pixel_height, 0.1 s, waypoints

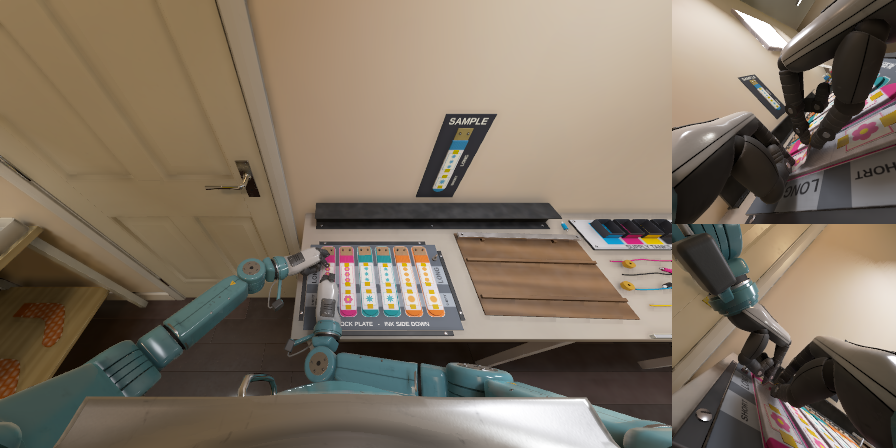R -26 597 290, 0 64 77, 12 -76 63, 0, tips 16 41 124, 17 53 125, 7 44 66. L -32 610 348, 51 80 30, -70 59 -40, 0, tips 21 -44 80, 17 -48 125, 6 -43 75. Base. Head 0 50. Camera 629, 0 77 64, 100 0 0

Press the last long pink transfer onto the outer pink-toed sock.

R326279031499499500500t500499500i500501500m500500500 L324266009499500502501t500500500i500500500m500500500 B500500500 E495495
